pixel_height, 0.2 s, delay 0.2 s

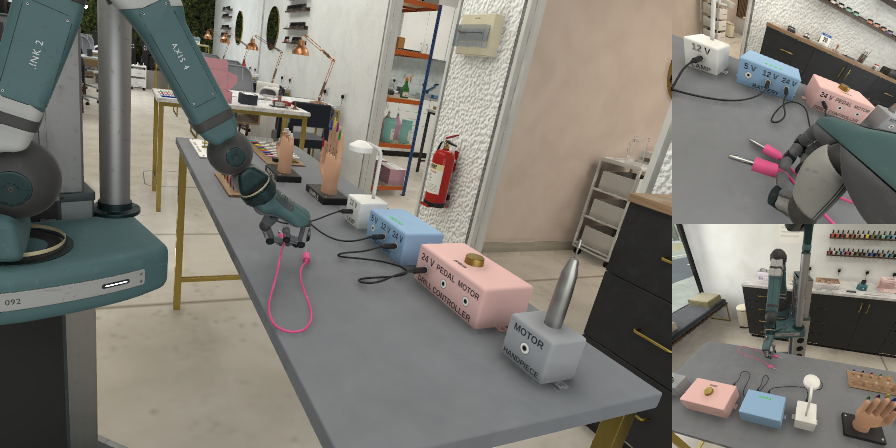R -47 363 886, -3 95 31, 100 1 6, 0, tips 17 35 106, 20 50 108, 6 43 68. Base. Camera 396, 5 32 95, 99 -14 0

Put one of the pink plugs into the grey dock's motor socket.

R317231097507531509500t501509495i502489493m500500496 B500500500
